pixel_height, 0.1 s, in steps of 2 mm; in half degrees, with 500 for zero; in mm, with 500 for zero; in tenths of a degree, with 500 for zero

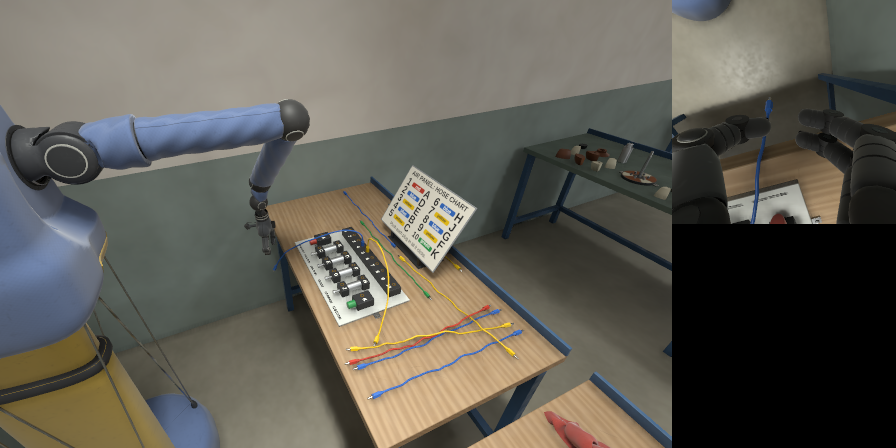R -338 984 1241, 2 100 8, -7 -8 99, 30, tips 0 -27 158, 15 26 160, -15 26 160. Base. Camera 1847, -1 57 82, 100 2 0

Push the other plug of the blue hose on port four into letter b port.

R265255414511497497501i500500500m500501500
